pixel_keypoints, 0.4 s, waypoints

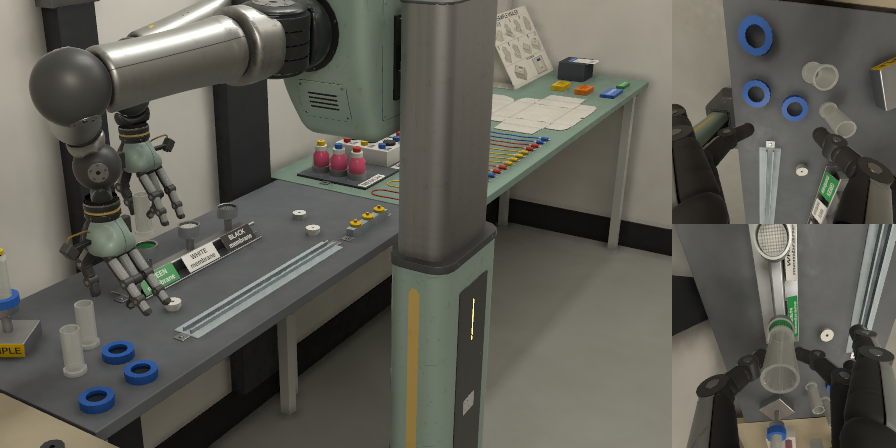R -392 -30 1770, 3 93 36, 84 17 -52, 27, tips 0 -27 145, 23 80 145, 0 18 146, -23 79 145. L -382 123 1489, 1 93 37, -84 -19 50, 66, tips 0 42 141, 23 -103 129, 0 -41 142, -23 -102 130. Base. Camera 806, -1 -93 -38

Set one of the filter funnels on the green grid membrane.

R301394500302476498313480502t500516495i500500500m500476489r500500500 L270508500259596501297615500t500501500i500501500m500500500r500498498 B500500500
